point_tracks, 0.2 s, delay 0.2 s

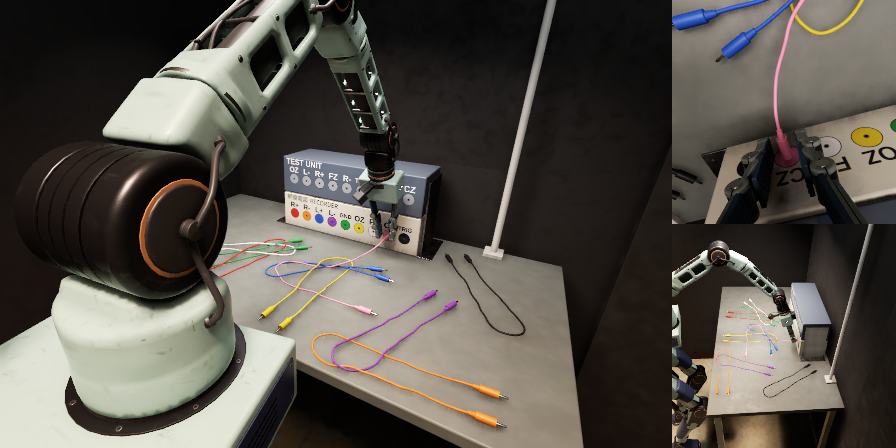R 133 20 924, 14 76 64, -87 -20 44, 26. Base. Camera 444, 3 -92 -39
0: (381.7, 194.4, 0.848)
1: (392.4, 232.4, 0.914)
2: (376.4, 228.8, 0.934)
base: (0.000, 0.000, 0.000)

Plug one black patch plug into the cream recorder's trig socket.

0: (401.1, 185.6, 0.804)
1: (408.6, 224.4, 0.879)
2: (390.8, 221.9, 0.892)
